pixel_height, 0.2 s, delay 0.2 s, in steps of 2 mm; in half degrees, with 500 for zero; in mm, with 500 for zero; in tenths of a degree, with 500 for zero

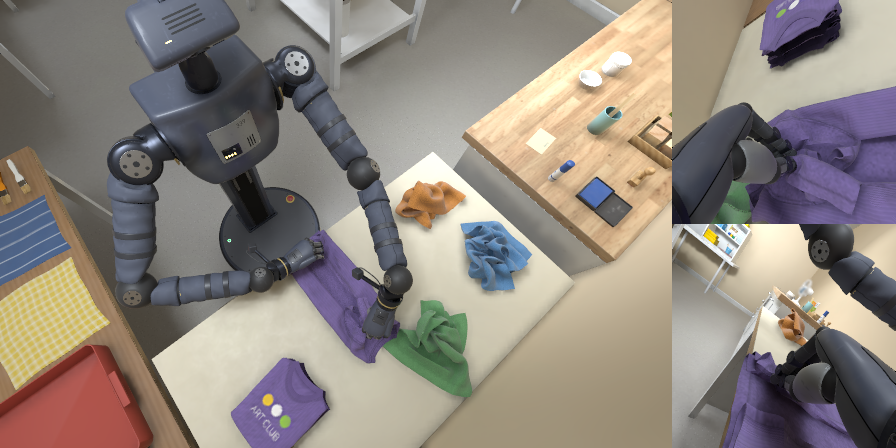R -50 1009 336, 46 82 35, 65 -57 50, 0, tips 13 50 122, 22 48 125, 2 52 127, -13 47 122, -28 50 110. L 116 995 91, 0 100 0, 39 0 92, 0, tips 15 -40 125, 21 -51 126, 5 -50 125, -12 -47 122, -28 -49 109. Base. Camera 1839, 2 92 38, 100 -2 0

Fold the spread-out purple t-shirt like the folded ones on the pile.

R311248415500500500500t507530482i497482491m503487492l500500500 L367324421501500500500t505461479i498522489m500510494r500499500l500499500
